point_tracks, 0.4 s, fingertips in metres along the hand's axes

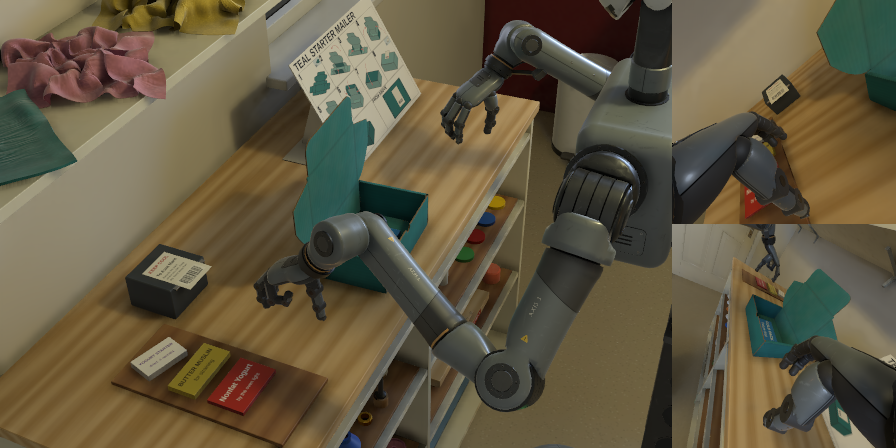R 298 -202 2065, -3 82 57, -89 24 -38, 63, tips 17 7 124, 27 86 125, 6 87 124, -16 87 121. L -74 146 1702, 4 80 59, 90 23 -38, 88, tips 17 6 124, 28 -99 125, 6 -99 125, -13 -40 66. Base. Camera 1248, -5 -80 -60
0: (477.5, 80.9, 1.996)
1: (487.1, 126.8, 2.081)
2: (455.1, 134.5, 2.049)
3 thumb: (0.017, 0.007, 0.124)
4 index: (0.027, 0.086, 0.125)
5 middle: (0.006, 0.087, 0.124)
6 ring: (-0.016, 0.087, 0.121)
10: (289.0, 251.8, 1.631)
11: (320.3, 312.3, 1.681)
12: (267.6, 296.4, 1.722)
13 thumb: (0.017, 0.006, 0.124)
14 index: (0.028, -0.099, 0.125)
15 middle: (0.006, -0.099, 0.125)
16 ring: (-0.013, -0.040, 0.066)
base: (0.000, 0.000, 0.000)

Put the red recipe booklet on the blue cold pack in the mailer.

0: (477.5, 81.0, 1.996)
1: (487.1, 126.8, 2.081)
2: (455.1, 134.5, 2.049)
4 index: (0.027, 0.087, 0.125)
10: (240.2, 289.3, 1.578)
11: (273.2, 350.9, 1.628)
12: (220.5, 333.1, 1.669)
13 thumb: (0.017, 0.005, 0.124)
14 index: (0.028, -0.098, 0.125)
